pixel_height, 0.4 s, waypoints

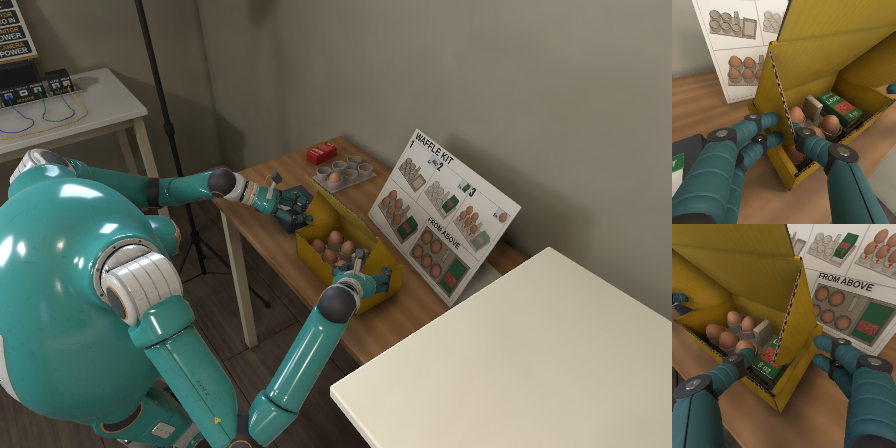R 66 786 808, 29 45 85, 95 0 -32, 65, tips 0 -41 146, 12 41 147, -12 40 147. L -79 781 1016, 89 45 2, 2 0 -100, 3, tips 0 10 146, 12 -14 148, -12 -8 147. Base. Camera 916, 0 62 78, 100 0 0

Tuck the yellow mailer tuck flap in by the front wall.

R356274144500500500501t500499500i500500500m500500500 L307216131500502502497t500489494i500520491m500501500 B500500500
